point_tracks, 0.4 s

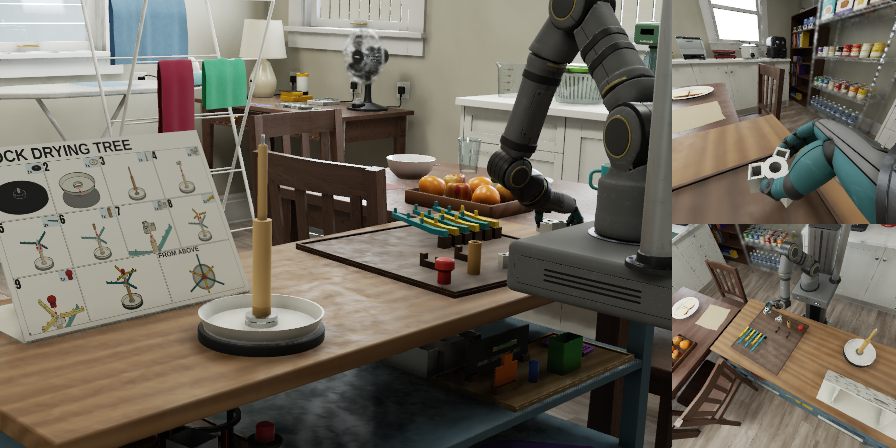R 427 -1 2002, 4 56 83, 100 3 -8, 39, tips 13 13 105, 17 63 105, 3 64 106. Base. Camera 495, 2 -98 -21
0: (562.7, 186.4, 1.903)
1: (538.9, 222.2, 2.005)
2: (569.4, 223.2, 2.000)
3: (0.013, 0.013, 0.105)
4: (0.017, 0.063, 0.105)
5: (0.003, 0.064, 0.106)
base: (0.000, 0.000, 0.000)

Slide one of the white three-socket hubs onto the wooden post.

0: (548.8, 178.9, 1.875)
1: (530.2, 214.0, 1.978)
2: (552.8, 218.7, 1.969)
3: (0.014, 0.029, 0.102)
4: (0.018, 0.052, 0.103)
5: (0.003, 0.058, 0.104)
